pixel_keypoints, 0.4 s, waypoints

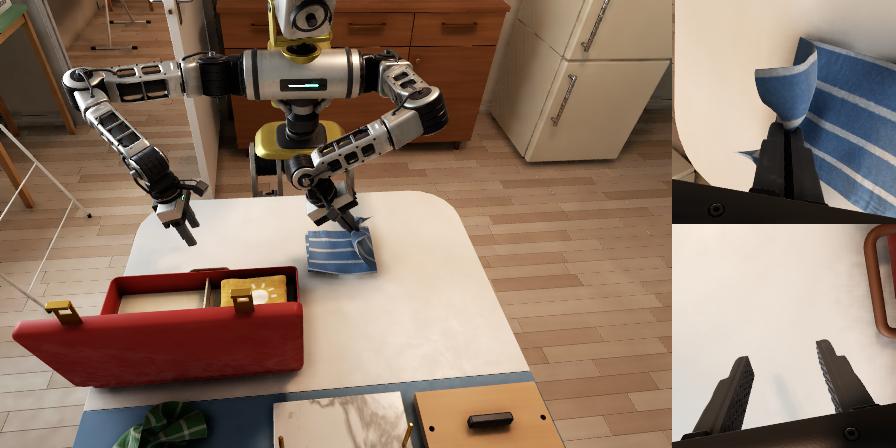R -348 20 1088, 21 70 69, 11 68 -72, 53. L 41 8 1087, 53 57 63, -84 45 30, 3. Base. Camera 841, 3 -73 -68

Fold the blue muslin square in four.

R334456500 L467477517497519512506509507 B500500500
